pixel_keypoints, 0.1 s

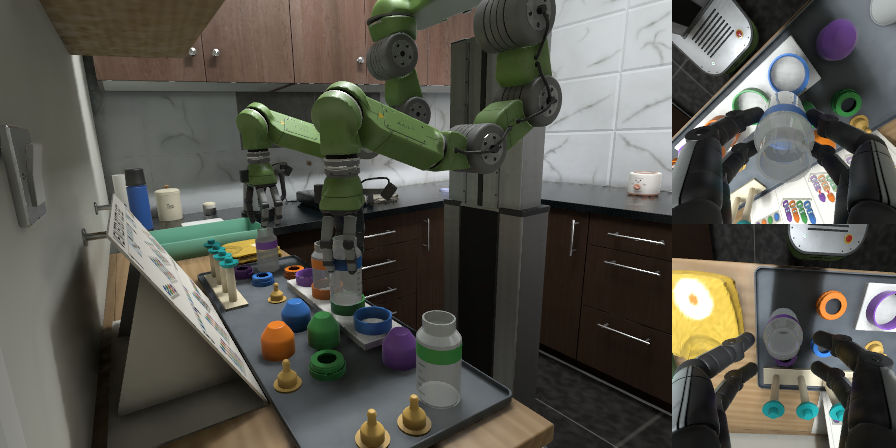R -191 -12 1044, 5 97 22, 55 16 -82, 59, tips 18 -37 147, 18 38 146, -18 38 146, -18 -38 146. L 16 64 689, 4 97 22, -23 22 -95, 41, tips 19 29 146, 18 -28 146, -18 -28 146, -18 28 146. Base. Camera 354, -5 -97 -22

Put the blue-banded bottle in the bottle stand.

R424424500421488503435495497t500499500i500500500m500500500r500499500 L527459482527568492530555473t500492498i500511497m500511497r500489497 B500500500
